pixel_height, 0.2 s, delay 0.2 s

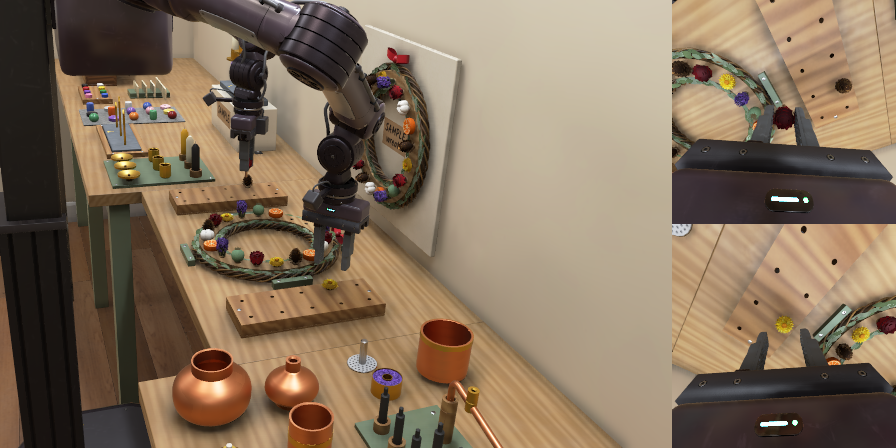R 34 577 1167, 0 100 0, -91 0 42, 42. L -168 538 1554, 0 100 0, 16 0 99, 26. Base. Camera 664, 3 40 92, 100 -7 0

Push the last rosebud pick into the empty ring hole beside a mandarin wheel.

R331259087 L279173125500496500474 B500500500
